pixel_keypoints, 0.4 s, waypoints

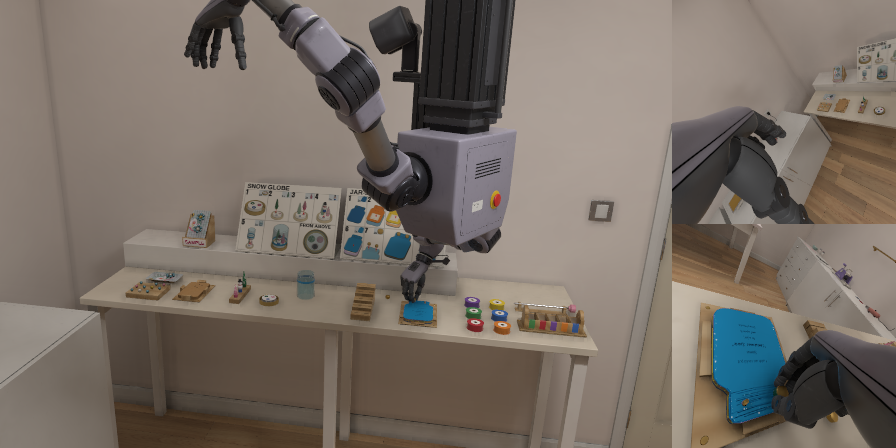R 297 282 2153, -1 95 30, -77 19 -61, 8, tips 14 37 123, 22 60 125, 5 60 125, -11 40 63, -27 37 56. L -235 -340 1198, -2 96 29, 74 21 -64, 96, tips 15 12 123, 26 -105 124, 5 -106 125, -16 -106 122, -40 -102 103. Base. Camera 1783, 2 -96 -29

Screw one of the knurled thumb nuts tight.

R578565500578609495574608504t504521491i499488496m500488495r500500496l500500498 L387169500406261500373258500 B500500500
